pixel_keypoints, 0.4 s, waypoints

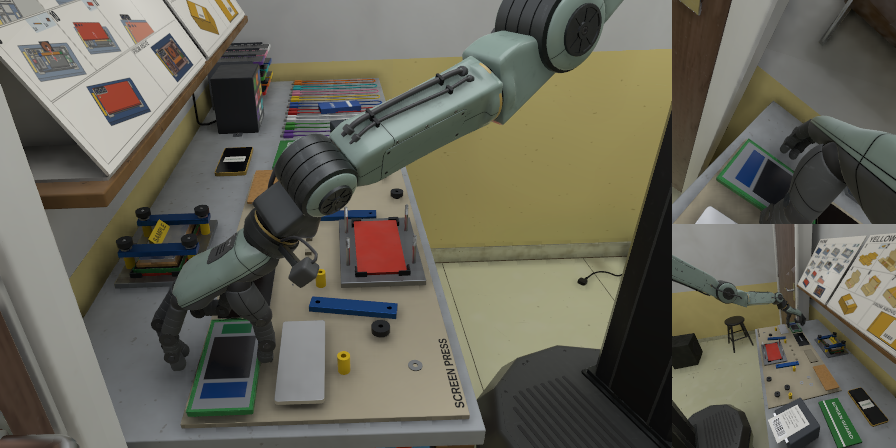R -143 159 666, 0 87 50, -100 1 -1, 86, tips 19 3 149, 31 108 150, 8 109 150, -13 49 80. Base. Camera 504, -3 -86 -50

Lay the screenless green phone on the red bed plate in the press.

R376571498429687499347690499t500501500i500500500m500500500r500500499 B500500500
